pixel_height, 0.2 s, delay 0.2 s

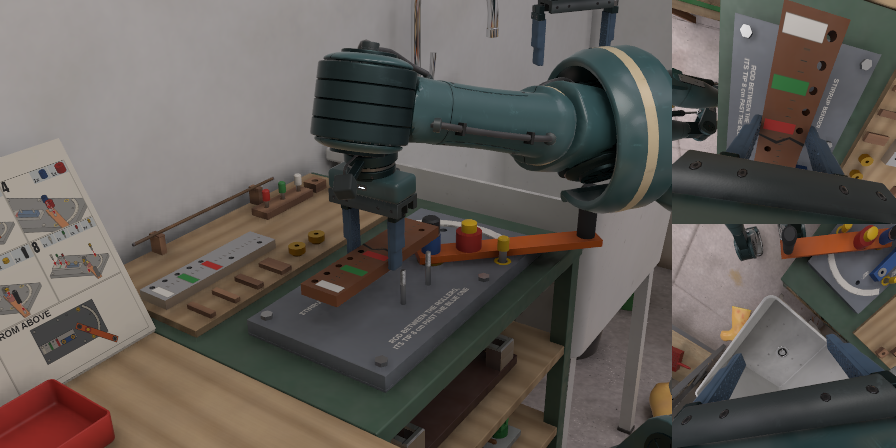R 375 317 1302, 0 100 0, -97 0 -26, 110. L 29 495 958, 1 100 0, -79 0 61, 58. Base. Camera 581, -2 42 91, 100 5 0

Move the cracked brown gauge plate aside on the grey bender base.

R571053264 L337253067500500500490 B500500500
